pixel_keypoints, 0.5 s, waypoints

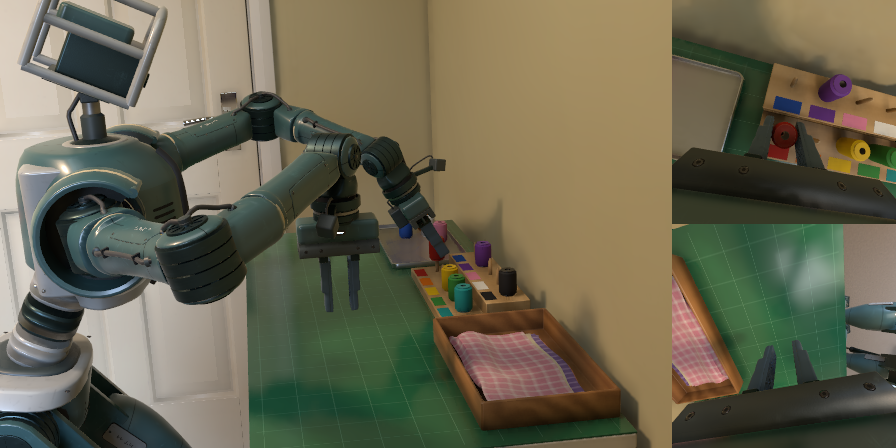R 8 109 1360, 6 96 26, -99 8 -8, 24. L 196 44 1829, 54 80 27, 12 24 -96, 29. Base. Camera 582, -6 -97 -25

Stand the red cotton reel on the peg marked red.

R499491500 L569463501603541509601537494
